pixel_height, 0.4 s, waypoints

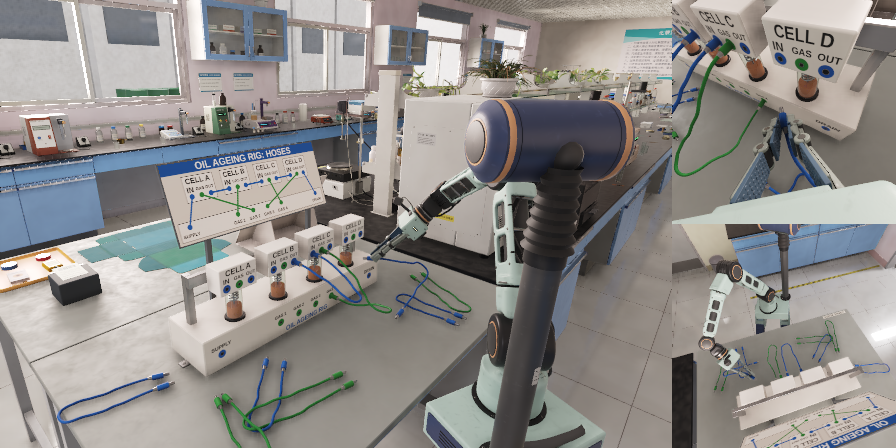R 140 558 1244, -69 72 5, 2 -4 100, 12. Base. Camera 727, 1 34 94, 100 -2 0

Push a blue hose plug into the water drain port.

R383273100500553504488 B500500500
